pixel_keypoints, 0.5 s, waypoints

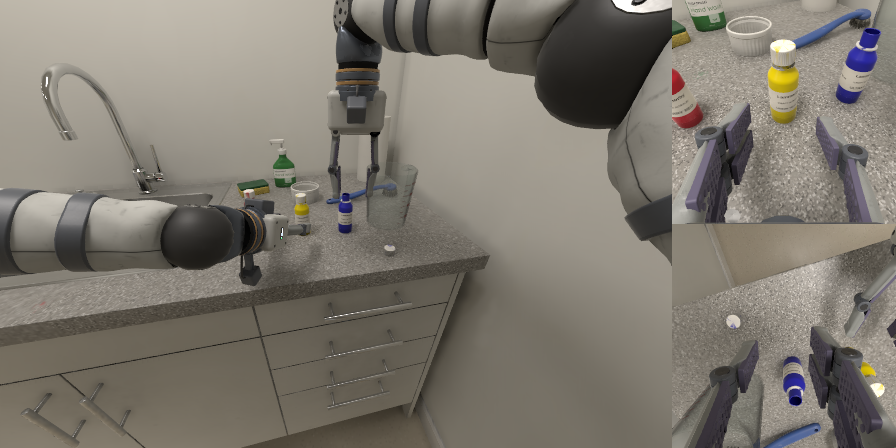R 31 -69 405, 0 87 50, -100 -4 7, 46. L -97 4 463, 22 -4 98, 97 12 -21, 58. Camera 296, 0 -87 -50

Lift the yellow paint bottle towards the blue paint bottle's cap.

R519331500529448457505436541 L439493661480494624449488621
